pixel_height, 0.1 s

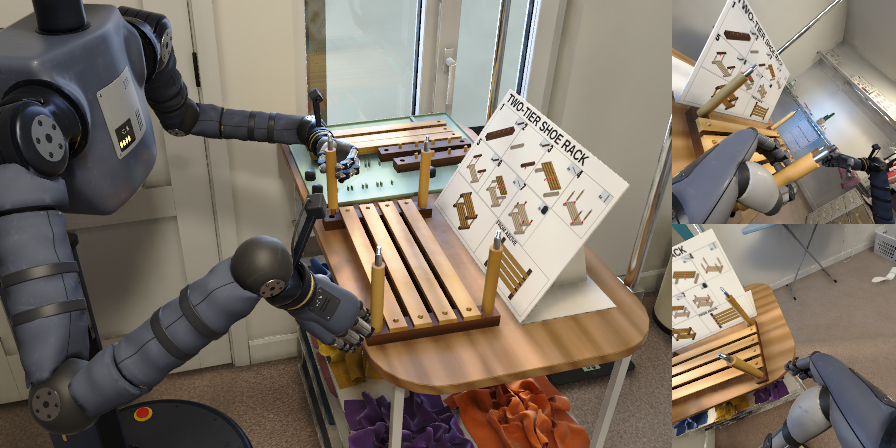R -13 641 772, -10 65 75, 86 43 -26, 96, tips 15 -12 123, 21 106 124, 4 106 125, -13 107 122, -28 104 102. L -13 668 1234, -27 -1 -96, -96 -1 27, 16, tips 15 -31 124, 23 -62 125, 6 -62 125, -10 -43 56, -22 -42 51. Base. Camera 806, 0 55 84, 100 1 0

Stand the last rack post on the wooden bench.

R329302164t500500500 L331169136499500502486t501482494i499510497m500509496r500500500l501501501 B500500500
